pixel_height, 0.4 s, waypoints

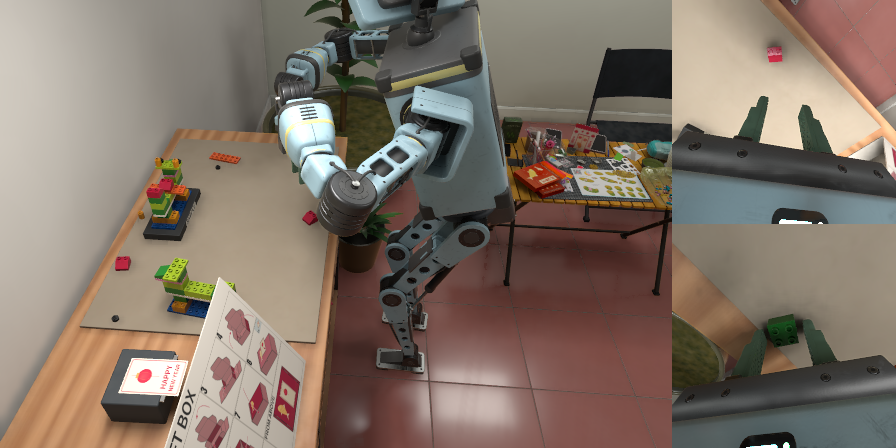R -133 933 1391, -1 100 1, -48 0 -88, 47. L -80 760 1002, 0 100 0, 39 0 -92, 40. Base. Camera 963, 1 68 73, 100 -1 0

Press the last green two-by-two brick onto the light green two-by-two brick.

R291143028500500500473 L299172203500500500499
